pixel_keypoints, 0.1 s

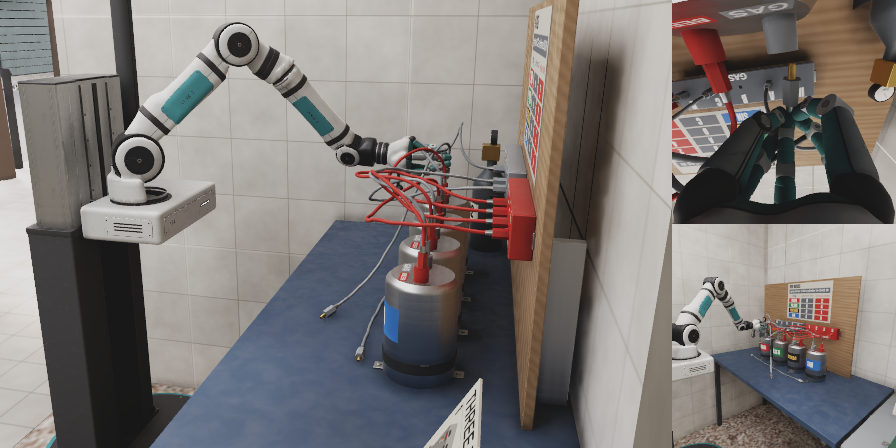R 283 -166 1679, 97 13 -20, 16 -97 17, 8, tips 0 -8 149, 21 -1 141, 16 11 146, 7 -4 143, -3 6 148. Base. Camera 635, 0 -96 -29

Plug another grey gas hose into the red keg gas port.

R562399502606421497609388505t500535473i472503482m471471471r517472469l543504464 B500500500
